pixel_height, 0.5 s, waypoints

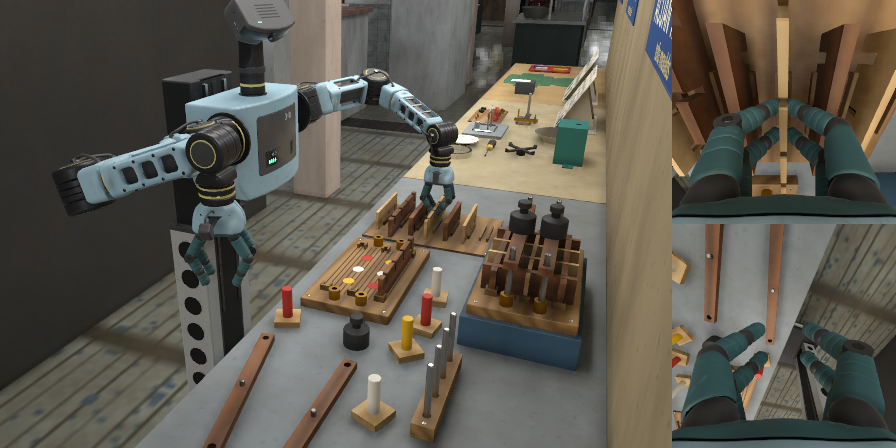R -191 476 897, 0 100 0, -100 0 5, 38, tips 19 -27 131, 19 27 131, -19 27 131, -19 -27 131. L 298 635 1605, 0 100 0, 92 -1 -39, 1, tips 19 8 130, 19 -10 130, -19 -9 131, -19 8 130. Base. Camera 693, 0 39 92, 100 0 0

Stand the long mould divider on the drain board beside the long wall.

R222272217500500500501t500500500i500500500m500500500r500500500 L425196120499500501499t500478487i500534476m500533476r500468477 B500500500
